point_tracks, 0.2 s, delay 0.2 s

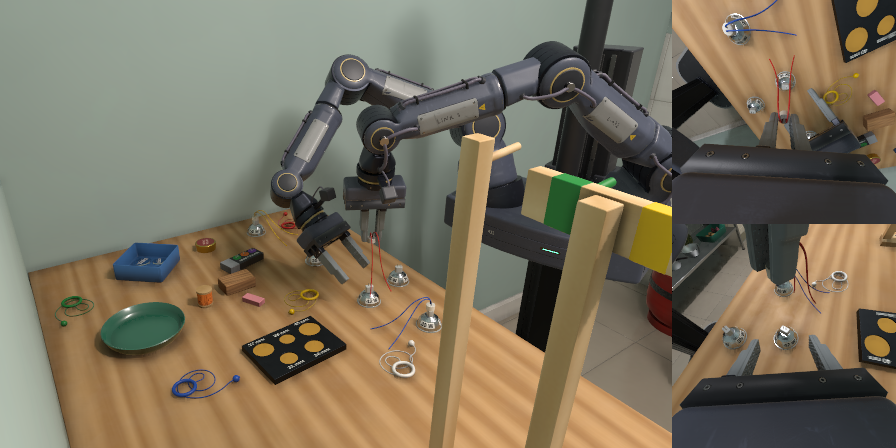R 35 94 1088, 64 76 -15, -58 34 -74, 70. L 69 20 1029, -2 82 57, -99 4 -9, 16. Base. Camera 606, 0 -91 -42
0: (315.7, 224.4, 1.106)
1: (363.6, 259.6, 1.121)
2: (339.6, 277.2, 1.055)
10: (373.8, 180.4, 0.960)
11: (361.0, 233.6, 1.027)
12: (379.2, 232.8, 1.030)
base: (0.000, 0.000, 0.000)

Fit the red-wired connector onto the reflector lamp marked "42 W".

0: (313.9, 228.6, 1.105)
1: (362.0, 263.2, 1.123)
2: (339.0, 281.4, 1.055)
10: (373.3, 183.3, 0.961)
11: (364.4, 236.3, 1.028)
12: (374.6, 235.8, 1.030)
